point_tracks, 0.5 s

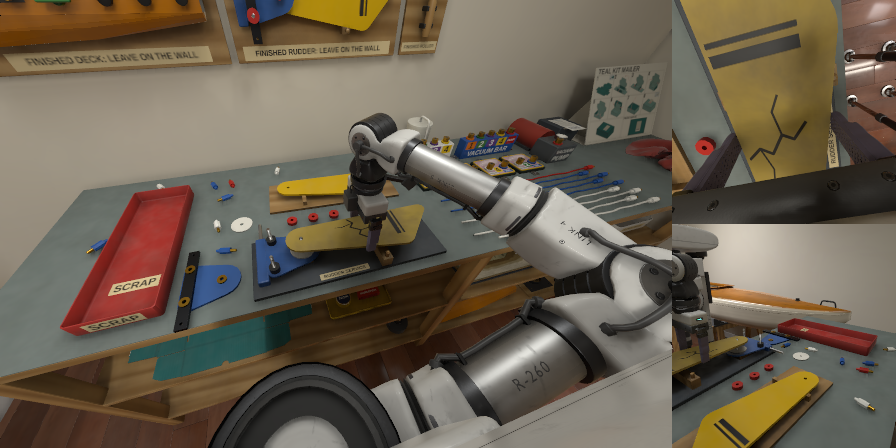R 63 11 546, 0 71 71, 28 68 -68, 101. Base. Camera 474, 0 -71 -71
0: (366.1, 186.4, 0.462)
1: (352.9, 211.3, 0.587)
2: (371.1, 246.6, 0.505)
base: (0.000, 0.000, 0.000)

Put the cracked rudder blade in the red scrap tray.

0: (367.2, 176.7, 0.445)
1: (354.1, 205.7, 0.568)
2: (371.3, 238.0, 0.492)
